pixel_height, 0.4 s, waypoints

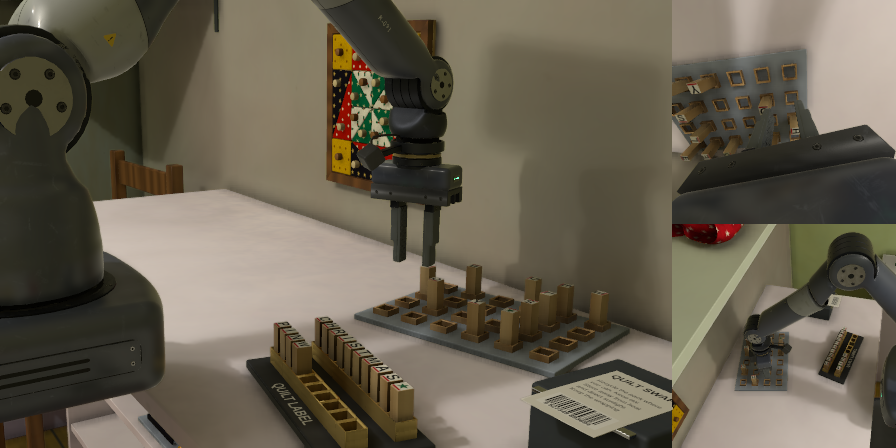R 106 268 1038, 0 100 -1, -85 0 53, 32. Base. Camera 351, 0 21 98, 100 -1 0

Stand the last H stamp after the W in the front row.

R427245083501520500500 B500500500
